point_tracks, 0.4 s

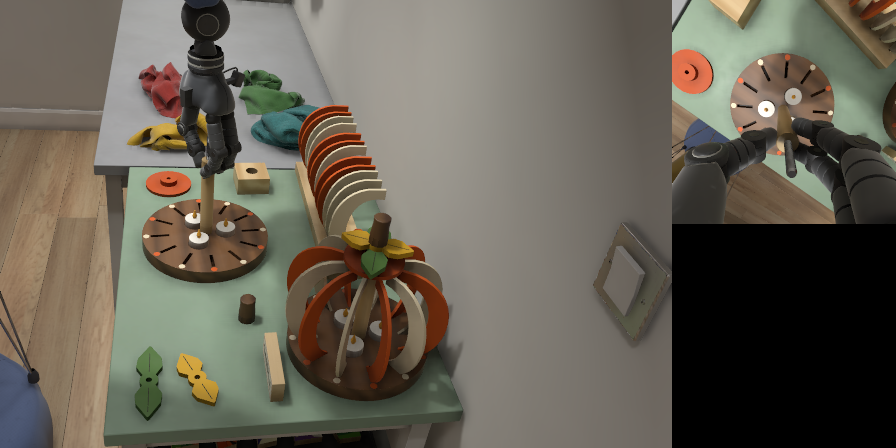R -235 -113 1245, -10 82 56, 74 44 -52, 12, tips 0 -18 176, 15 18 178, -15 16 178. Base. Camera 830, 13 -81 -57
0: (205.2, 99.4, 1.178)
1: (200.0, 157.2, 1.253)
2: (211.3, 164.1, 1.237)
3: (0.000, -0.018, 0.176)
4: (0.015, 0.018, 0.178)
5: (-0.015, 0.016, 0.178)
base: (0.000, 0.000, 0.000)

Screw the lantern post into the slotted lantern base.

0: (208.7, 99.6, 1.182)
1: (207.9, 158.3, 1.255)
2: (206.4, 163.5, 1.239)
3: (0.000, -0.009, 0.173)
4: (0.015, 0.009, 0.175)
5: (-0.015, 0.011, 0.177)
